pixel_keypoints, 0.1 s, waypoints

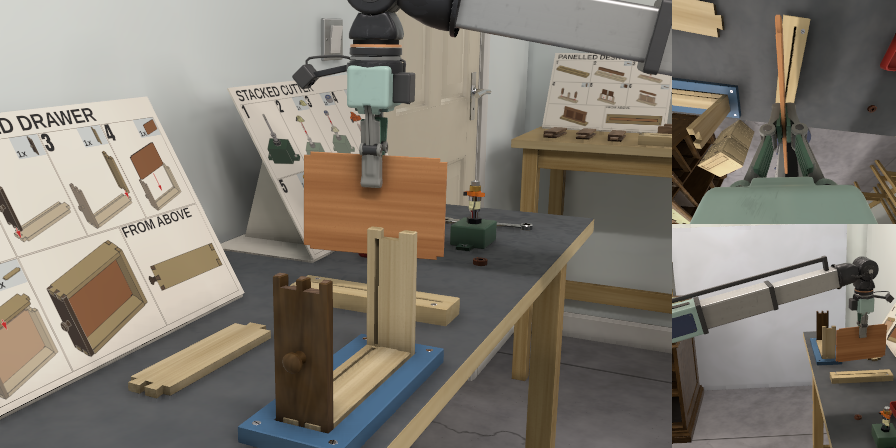R 47 -61 1017, -1 98 21, 31 -20 93, 3. Camera 354, 0 -97 -23

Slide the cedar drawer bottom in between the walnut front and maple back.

R532228445531384447531381445
